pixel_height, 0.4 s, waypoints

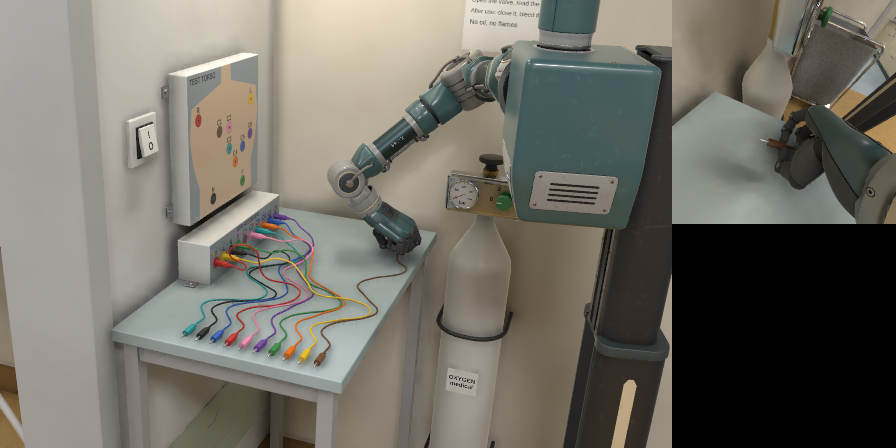R 166 654 1556, 11 94 32, 95 0 -31, 0, tips 17 35 106, 22 55 108, 6 44 64, -10 41 57, -21 41 52. Base. Camera 656, 2 36 93, 100 -4 0

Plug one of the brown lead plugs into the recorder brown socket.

R390237038500477502501t503513493i499488493m500501499r499501500l500501499 B500500500
